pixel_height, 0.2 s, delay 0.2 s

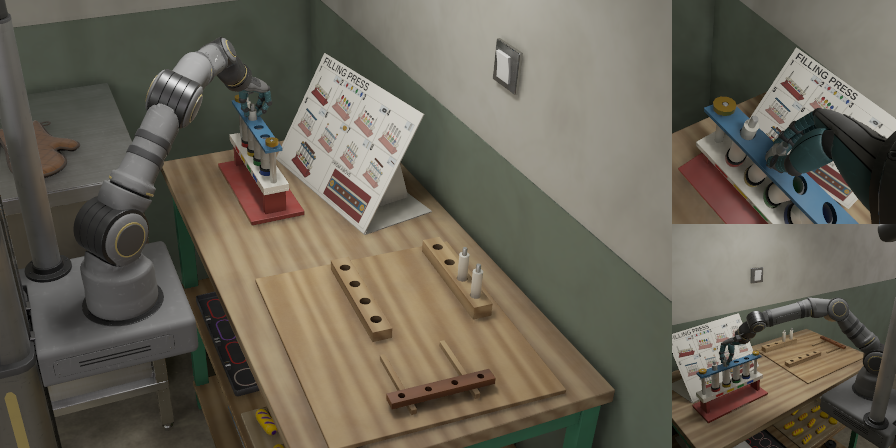R -197 880 1870, -15 97 21, 85 1 52, 13, tips 13 26 105, 18 52 106, 4 51 105. Base. Camera 1085, 0 54 84, 100 0 0

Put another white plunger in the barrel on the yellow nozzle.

R252111204500500500495t500501500i500499500m500500500 B500500500
